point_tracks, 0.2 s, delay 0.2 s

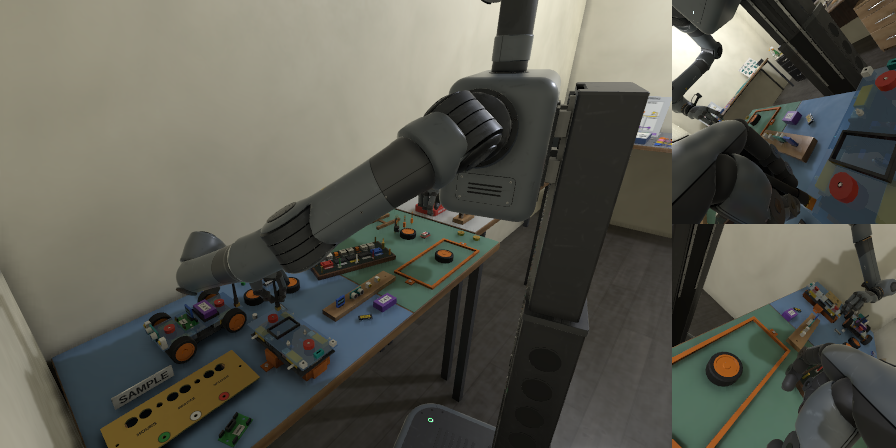R 334 -41 1270, 4 91 42, -59 35 -72, 31, tips 17 14 109, 27 79 110, 6 44 75, -13 40 67. L -151 182 915, 22 78 58, -93 34 -11, 3, tips 17 -36 123, 24 -58 125, 6 -53 123, -14 -43 57. Base. Camera 632, -4 -91 -42
0: (433.7, 178.0, 1.220)
1: (434.0, 208.8, 1.288)
2: (428.1, 213.7, 1.251)
3: (0.017, 0.014, 0.109)
4: (0.027, 0.079, 0.110)
5: (0.006, 0.044, 0.075)
6: (-0.013, 0.040, 0.067)
10: (258.7, 261.0, 0.845)
11: (270.5, 297.2, 0.914)
12: (279.2, 293.9, 0.916)
13: (0.017, -0.036, 0.123)
14: (0.024, -0.058, 0.125)
15: (0.006, -0.053, 0.123)
16: (-0.014, -0.043, 0.057)
base: (0.000, 0.000, 0.000)

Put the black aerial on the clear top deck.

0: (433.7, 178.0, 1.220)
1: (434.0, 208.8, 1.288)
2: (428.0, 213.6, 1.251)
3: (0.017, 0.013, 0.109)
4: (0.027, 0.079, 0.111)
10: (258.6, 261.5, 0.845)
11: (266.5, 299.2, 0.913)
12: (283.0, 292.9, 0.918)
13: (0.017, -0.024, 0.123)
14: (0.026, -0.070, 0.125)
15: (0.006, -0.065, 0.124)
16: (-0.014, -0.042, 0.061)
